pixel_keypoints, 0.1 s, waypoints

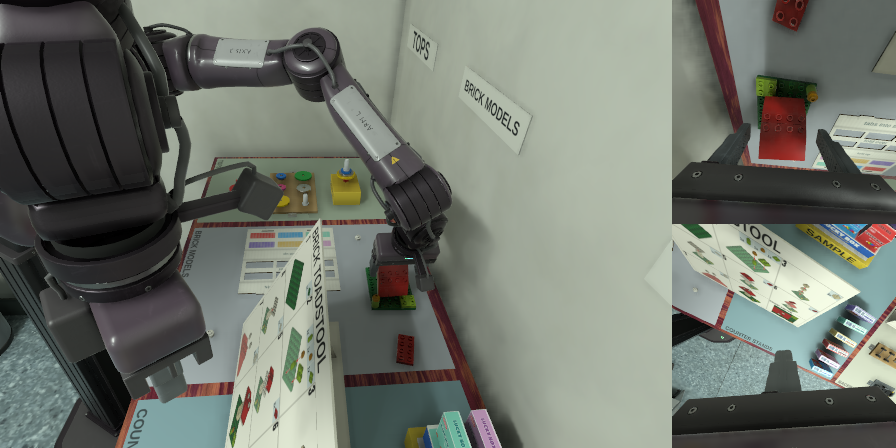R -129 121 302, -4 81 59, 62 49 -62, 0. L 123 93 804, -6 49 87, -100 4 -9, 84. Base. Camera 642, 4 -80 -59

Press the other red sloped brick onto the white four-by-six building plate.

R291557503328712507339747498 L571527499534566501583563501 B500500500
